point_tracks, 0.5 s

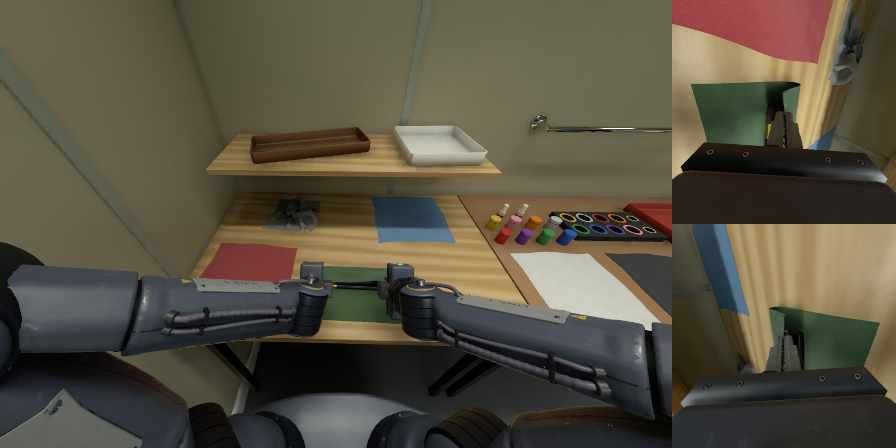R 137 148 578, 0 5 100, -3 100 -5, 2. L -53 144 582, 0 5 100, 3 -100 5, 2. Base. Head 0 42. Camera 549, 0 -74 -67
0: (402.0, 292.5, 0.458)
1: (388.1, 276.0, 0.578)
2: (387.9, 284.5, 0.577)
10: (309.7, 290.2, 0.463)
11: (314.9, 274.3, 0.583)
12: (314.6, 282.8, 0.582)
base: (0.000, 0.000, 0.000)
head: (-0.001, 0.735)

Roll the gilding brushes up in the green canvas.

0: (401.2, 298.2, 0.464)
1: (387.6, 280.5, 0.584)
2: (387.5, 289.4, 0.583)
10: (310.0, 295.8, 0.469)
11: (315.1, 278.8, 0.589)
12: (314.8, 287.6, 0.588)
head: (-0.001, 0.736)
